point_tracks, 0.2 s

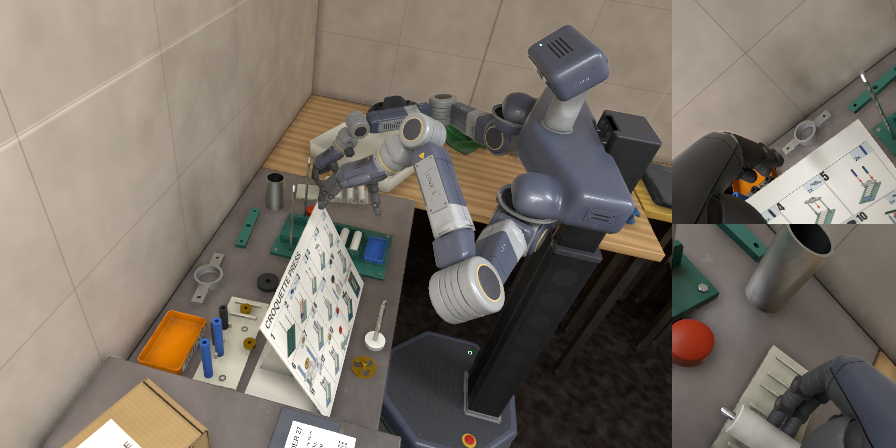R -30 -138 1580, 7 78 63, -100 5 6, 18, tips 15 29 124, 24 63 125, 7 63 125, -10 40 60, -21 40 54. L 33 -43 1010, -10 77 63, 97 22 -12, 96, tips 15 12 123, 21 -106 124, 4 -106 125, -13 -107 122, -28 -104 102. Base. Camera 1744, 10 -77 -63
0: (323.0, 152.4, 1.505)
1: (331.7, 182.6, 1.579)
2: (320.5, 183.2, 1.582)
3: (0.015, 0.029, 0.124)
4: (0.024, 0.063, 0.125)
5: (0.007, 0.063, 0.125)
6: (-0.010, 0.040, 0.060)
7: (-0.021, 0.040, 0.054)
10: (357.5, 156.5, 0.934)
11: (376.2, 209.4, 1.003)
12: (324.7, 197.8, 1.016)
13: (0.015, 0.012, 0.123)
14: (0.021, -0.106, 0.124)
15: (0.004, -0.106, 0.125)
16: (-0.013, -0.107, 0.122)
17: (-0.028, -0.104, 0.102)
base: (0.000, 0.000, 0.000)

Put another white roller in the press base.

0: (323.0, 151.7, 1.504)
1: (329.6, 182.1, 1.578)
2: (322.8, 182.5, 1.580)
3: (0.017, 0.043, 0.121)
4: (0.023, 0.057, 0.123)
5: (0.006, 0.055, 0.122)
6: (-0.010, 0.041, 0.057)
7: (-0.021, 0.041, 0.052)
10: (357.6, 156.5, 0.934)
11: (376.2, 209.5, 1.003)
12: (324.7, 197.8, 1.016)
